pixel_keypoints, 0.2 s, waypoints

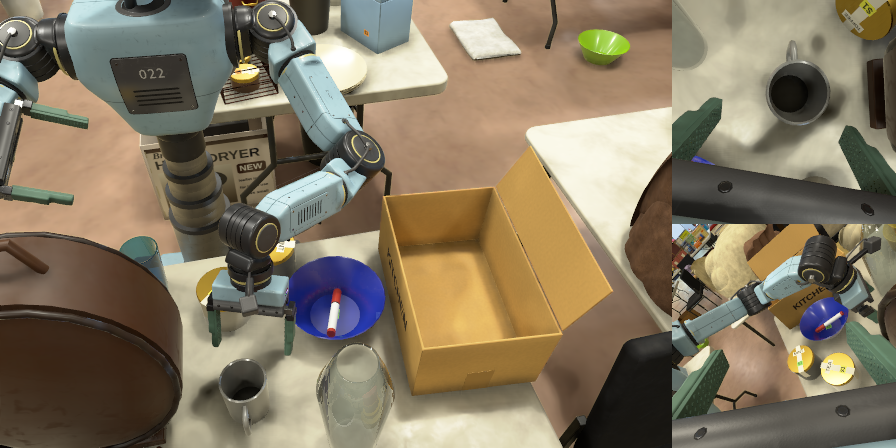R -376 -92 778, 91 16 38, -2 94 -33, 110. L -138 195 904, -5 89 45, -99 -10 9, 110. Camera 967, 0 -67 -74

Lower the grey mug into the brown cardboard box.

R143375500 L405610502368692501445708500
